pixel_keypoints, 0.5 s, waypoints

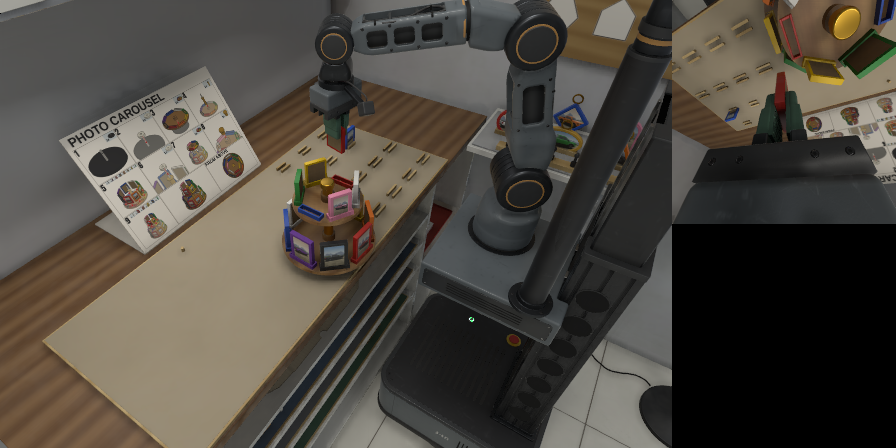R 0 -200 935, 0 72 69, -71 49 -50, 9. Base. Camera 770, -1 -72 -69

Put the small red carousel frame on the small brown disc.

R506312487508388486503394488 B500500500
